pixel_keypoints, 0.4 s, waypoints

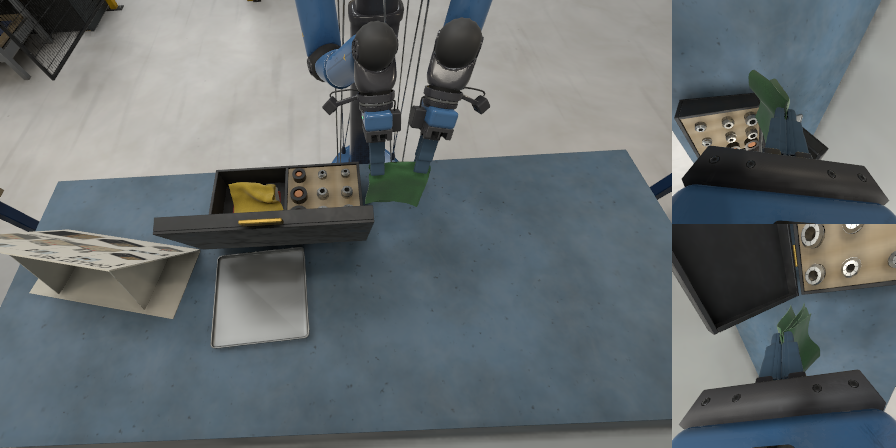R 87 -119 646, 9 83 55, 0 -56 83, 4. L 179 -123 642, -13 82 55, 0 56 -83, 4. Base. Camera 788, -4 -46 -89

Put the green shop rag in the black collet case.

R538327501539417505538412496 L600323500583413504582409496 B497401505
